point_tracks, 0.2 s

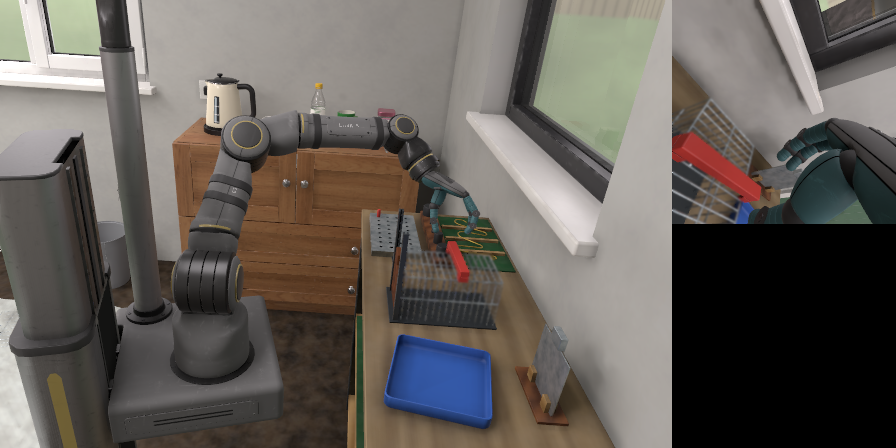R 230 8 1009, -1 100 2, 93 2 -36, 51, tips 12 8 104, 18 71 105, 4 71 105. Base. Camera 621, 6 -90 -43
0: (451.8, 166.3, 1.007)
1: (433.1, 226.4, 1.022)
2: (469.0, 227.2, 0.996)
3: (0.012, 0.008, 0.104)
4: (0.018, 0.071, 0.105)
5: (0.004, 0.071, 0.105)
base: (0.000, 0.000, 0.000)

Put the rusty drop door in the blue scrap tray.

0: (444.3, 158.5, 0.988)
1: (427.2, 219.3, 1.020)
2: (462.4, 220.5, 0.982)
3: (0.013, 0.008, 0.104)
4: (0.018, 0.072, 0.105)
5: (0.004, 0.072, 0.105)
